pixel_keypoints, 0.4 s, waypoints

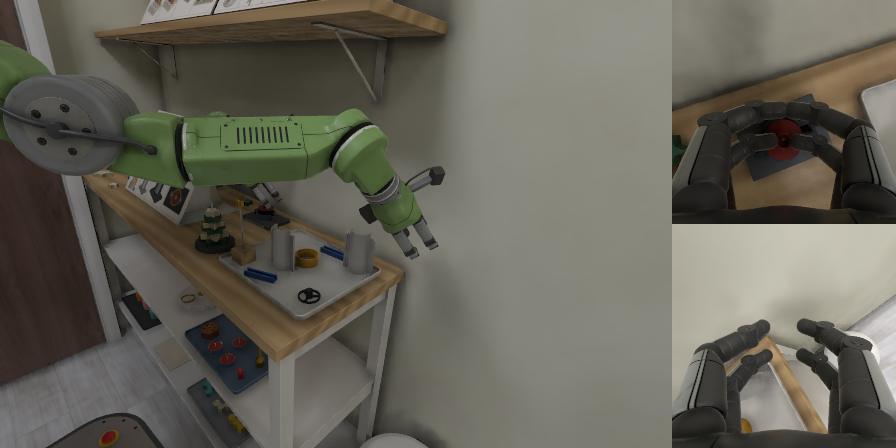R 151 22 612, 51 49 70, 20 73 -66, 27, tips 18 -21 146, 18 21 147, -18 21 147, -18 -21 147. L -188 -61 983, 41 71 56, 45 38 -81, 0, tips 18 7 130, 18 -4 130, -18 -14 129, -18 14 129. Base. Camera 403, 7 -91 -40

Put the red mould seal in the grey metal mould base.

R546448530561493532574519525t500500500i500500500m500500500r500500500 L414420499t500495496i500510494m500508496r500492496 B500501500
